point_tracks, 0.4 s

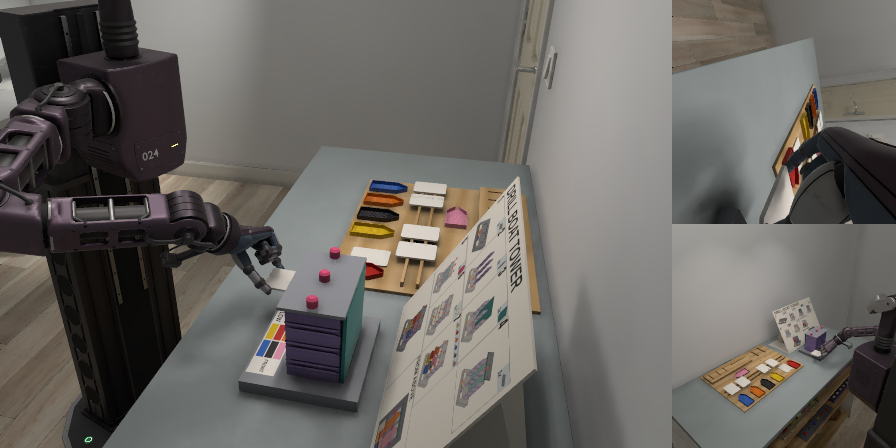R -105 87 971, 57 78 27, 23 -47 85, 36, tips 13 6 104, 12 72 105, 5 38 53, -8 36 47, -18 35 43. Base. Camera 1419, 1 -88 -47
0: (227.0, 219.4, 0.938)
1: (266.1, 284.8, 0.947)
2: (277.0, 266.5, 0.995)
3: (0.013, 0.006, 0.104)
4: (0.012, 0.072, 0.105)
5: (0.005, 0.038, 0.053)
6: (-0.008, 0.036, 0.047)
7: (-0.018, 0.035, 0.043)
base: (0.000, 0.000, 0.000)

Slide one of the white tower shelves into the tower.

0: (202.2, 242.0, 0.888)
1: (246.1, 307.5, 0.903)
2: (255.3, 292.5, 0.938)
3: (0.013, 0.020, 0.103)
4: (0.013, 0.059, 0.104)
6: (-0.008, 0.035, 0.048)
7: (-0.018, 0.035, 0.042)
